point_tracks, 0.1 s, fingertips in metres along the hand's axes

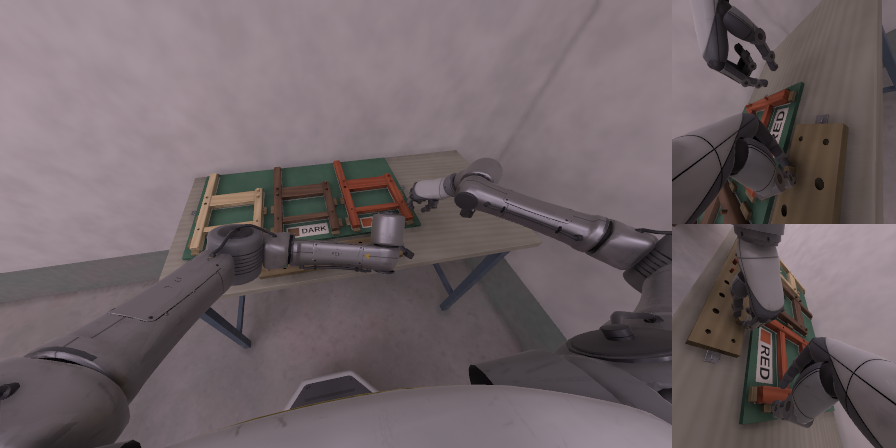R 281 -54 766, 12 38 92, -93 -28 24, 10, tips 16 32 135, 17 69 136, 7 47 80, -11 43 71. L 136 48 764, -27 49 83, -50 67 -56, 0, tips 17 -39 134, 17 -62 136, 7 -47 74, -11 -44 65. Base. Camera 638, 0 -64 -77
0: (426.0, 188.7, 0.656)
1: (421.6, 208.2, 0.763)
2: (412.7, 206.0, 0.770)
3 thumb: (0.016, 0.032, 0.135)
4 index: (0.017, 0.069, 0.136)
5 middle: (0.007, 0.047, 0.080)
6 ring: (-0.011, 0.043, 0.071)
10: (391.7, 219.3, 0.665)
11: (373.8, 239.2, 0.758)
12: (376.1, 235.1, 0.770)
13 thumb: (0.017, -0.039, 0.134)
14 index: (0.017, -0.062, 0.136)
15 middle: (0.007, -0.047, 0.074)
16 ring: (-0.011, -0.044, 0.065)
base: (0.000, 0.000, 0.000)

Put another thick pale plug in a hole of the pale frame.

0: (425.8, 188.8, 0.656)
1: (421.4, 208.3, 0.762)
2: (412.6, 206.1, 0.770)
4 index: (0.016, 0.069, 0.136)
10: (392.0, 217.9, 0.660)
11: (373.9, 238.1, 0.754)
12: (376.3, 234.0, 0.765)
13 thumb: (0.017, -0.047, 0.132)
14 index: (0.018, -0.054, 0.133)
15 middle: (0.007, -0.047, 0.072)
16 ring: (-0.011, -0.045, 0.063)
